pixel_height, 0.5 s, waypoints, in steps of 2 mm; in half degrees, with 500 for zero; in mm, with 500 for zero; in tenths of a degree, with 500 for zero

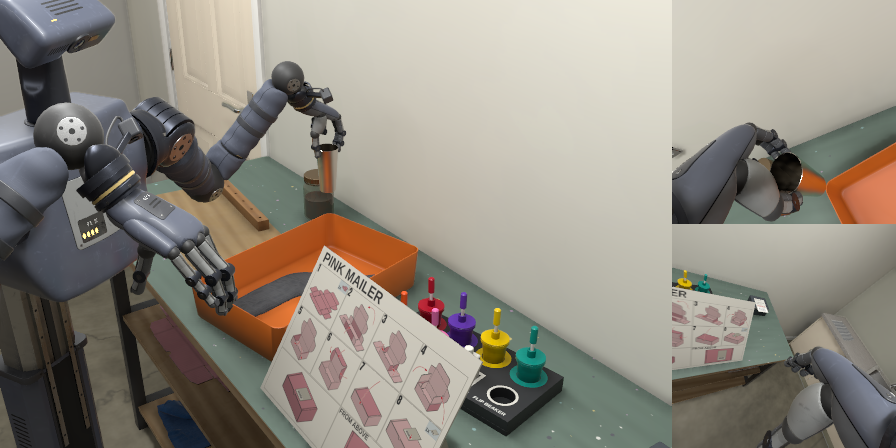R -193 462 759, 0 100 0, 98 0 -22, 96, tips 15 -12 123, 21 106 124, 4 106 125, -13 107 122, -28 104 102. L -32 627 1678, 0 100 0, -68 0 -73, 46, tips 15 -15 125, 24 -76 125, 7 -76 125, -10 -43 56, -22 -42 51. Base. Camera 1783, -1 44 90, 100 2 0

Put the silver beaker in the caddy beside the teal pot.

R182290661500502500500 L352163580500525500485t501486498i499508499m500507498r500501500l501500500 B500500500
